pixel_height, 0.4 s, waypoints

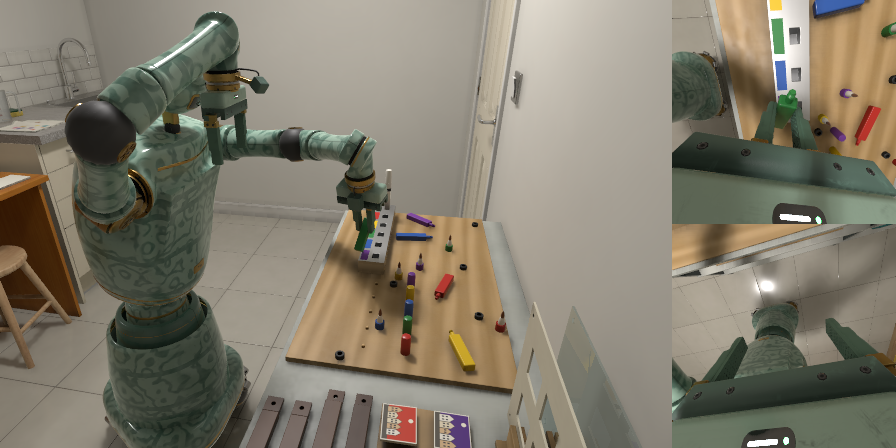R -217 249 869, 0 100 0, -20 0 -98, 110. L 69 471 964, 12 97 20, 88 -1 -48, 21. Base. Camera 590, 0 43 90, 100 1 0

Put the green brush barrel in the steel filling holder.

R229149341 L367219124515530489497 B500500500
